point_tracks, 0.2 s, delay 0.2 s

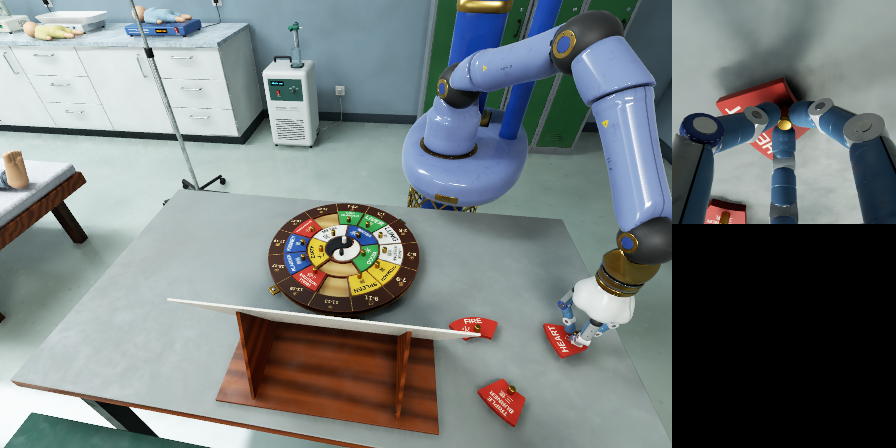R 472 213 678, 4 75 66, 45 57 -69, 8, tips 0 -12 146, 11 6 146, -10 5 146. Base. Camera 659, -3 -76 -65
0: (605.6, 293.8, 0.600)
1: (569.9, 326.4, 0.688)
2: (583.1, 337.6, 0.669)
3: (0.000, -0.012, 0.146)
4: (0.011, 0.006, 0.146)
5: (-0.010, 0.005, 0.146)
base: (0.000, 0.000, 0.000)

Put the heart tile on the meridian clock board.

0: (576.0, 272.3, 0.592)
1: (544.9, 309.6, 0.677)
2: (555.0, 316.6, 0.665)
3: (0.000, -0.004, 0.142)
4: (0.001, 0.001, 0.140)
5: (0.001, 0.000, 0.140)
